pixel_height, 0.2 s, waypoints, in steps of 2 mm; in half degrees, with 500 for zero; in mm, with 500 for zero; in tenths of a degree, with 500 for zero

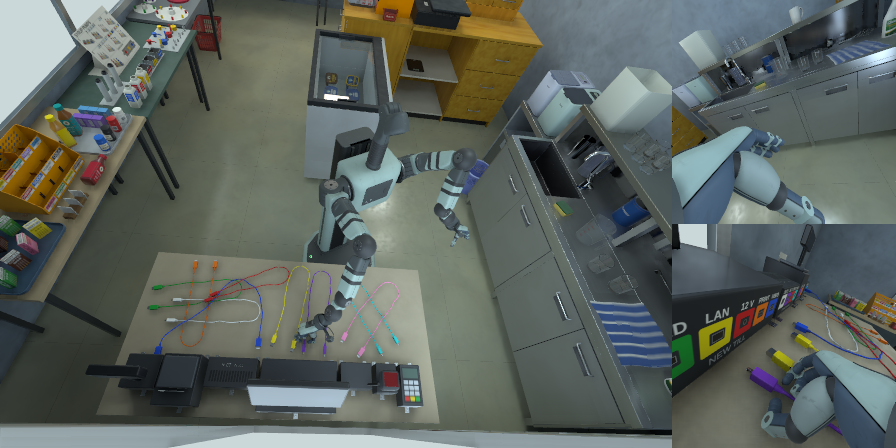R 27 1338 289, -3 90 -44, -100 0 8, 12, tips 15 22 91, 15 56 92, 6 37 62, -8 34 55. L 748 1201 748, 20 91 -37, -87 0 -49, 81, tips 13 10 103, 18 -89 104, 3 -89 105, -11 -90 102. Base. Camera 1336, 10 83 55, 99 -12 0

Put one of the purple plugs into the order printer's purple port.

R303341000500500500501t500500500i500500500m500500500r500500500 L459240067 B500500500
